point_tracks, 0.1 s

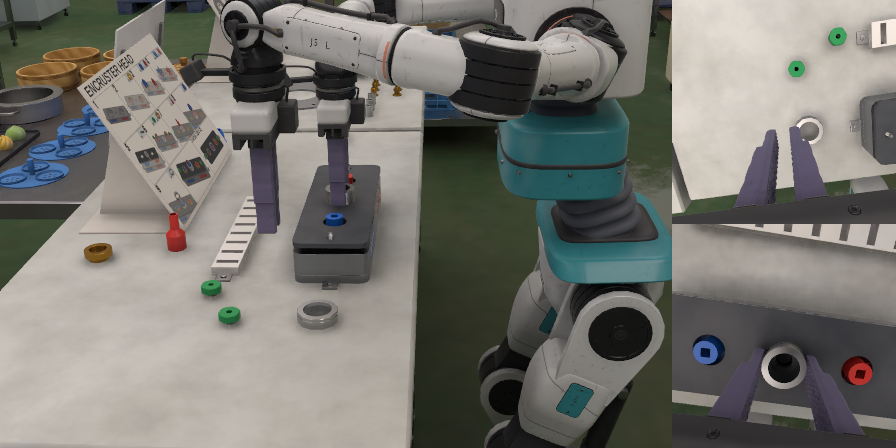R 7 -53 1478, 4 91 41, 10 -41 91, 47. L -88 -5 1154, 4 91 41, 10 -41 91, 15. Base. Camera 633, -4 -91 -41
0: (336.1, 122.1, 1.429)
1: (337.0, 199.0, 1.447)
2: (341.0, 183.8, 1.508)
10: (261.0, 130.8, 1.106)
11: (269.9, 213.7, 1.170)
12: (265.3, 224.4, 1.138)
base: (0.000, 0.000, 0.000)

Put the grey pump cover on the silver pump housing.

0: (336.5, 126.9, 1.432)
1: (337.6, 202.2, 1.456)
2: (340.9, 189.4, 1.506)
10: (261.2, 130.6, 1.106)
11: (270.1, 213.5, 1.170)
12: (265.5, 224.3, 1.138)
